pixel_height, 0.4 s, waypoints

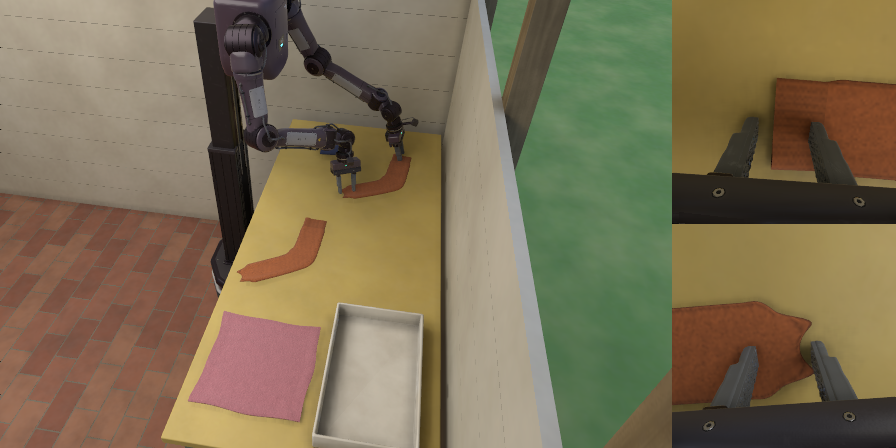R 79 1262 1582, 9 96 -28, -95 0 -31, 45. L 315 1263 1829, 29 95 -8, -26 0 -96, 43. Base. Camera 1280, 2 68 74, 100 -3 0

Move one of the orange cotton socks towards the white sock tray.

R349188014500500500460 L399156014500500501460 B500500500
